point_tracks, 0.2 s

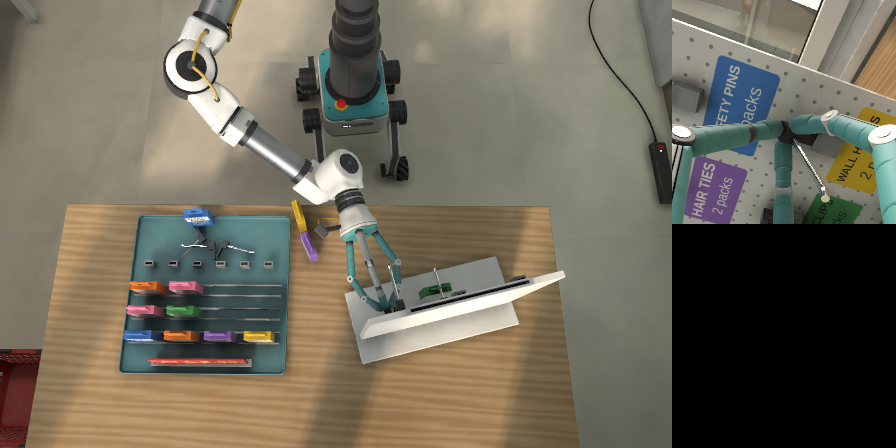R 94 154 970, 30 91 -29, 18 25 95, 8, tips 0 -8 198, 10 6 199, -11 6 199. Base. Camera 1139, 0 -30 -95
0: (364.0, 245.4, 1.005)
1: (383.1, 301.8, 0.956)
2: (384.3, 303.2, 0.983)
3: (0.000, -0.008, 0.198)
4: (0.010, 0.006, 0.199)
5: (-0.011, 0.006, 0.199)
base: (0.000, 0.000, 0.000)

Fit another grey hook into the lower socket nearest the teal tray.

0: (366.4, 244.9, 0.993)
1: (384.6, 303.5, 0.955)
2: (384.8, 303.8, 0.981)
3: (0.000, -0.006, 0.197)
4: (-0.011, 0.001, 0.191)
5: (0.011, 0.000, 0.190)
